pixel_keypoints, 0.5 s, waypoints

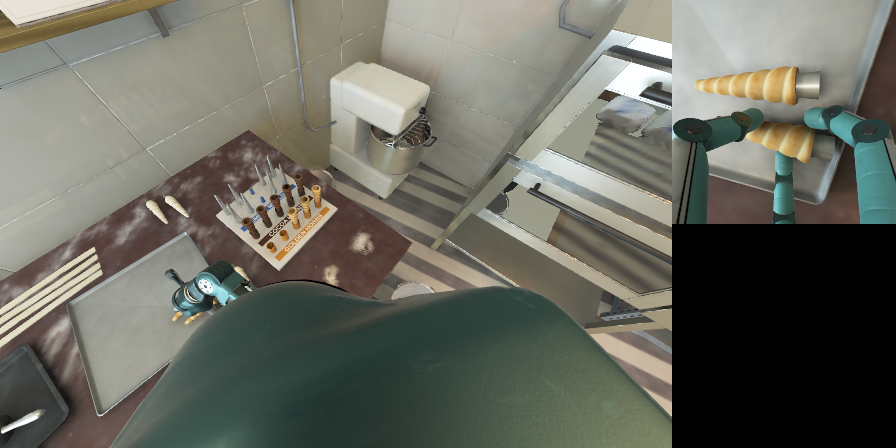R -408 244 699, -28 44 86, 88 -24 40, 45, tips 0 -31 152, 27 15 153, -26 15 153. Base. Camera 1534, 0 -50 -86

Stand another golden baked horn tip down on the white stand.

R359606501363619508377611494t500508497i488494496m512493495 B500500500
